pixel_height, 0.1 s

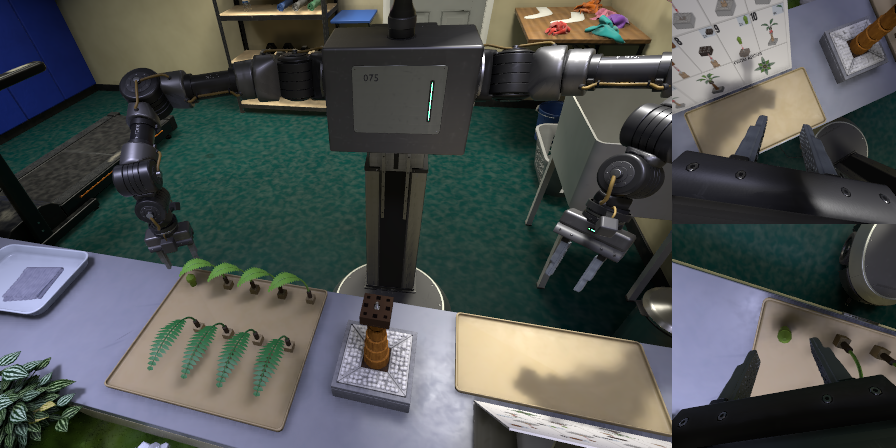R -485 738 705, -1 100 1, 96 0 27, 66. L 405 572 458, -32 91 -27, -65 0 76, 43. Base. Camera 845, -4 66 75, 100 7 0

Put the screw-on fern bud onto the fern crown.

R185265084499500500500 L565276273 B500500500
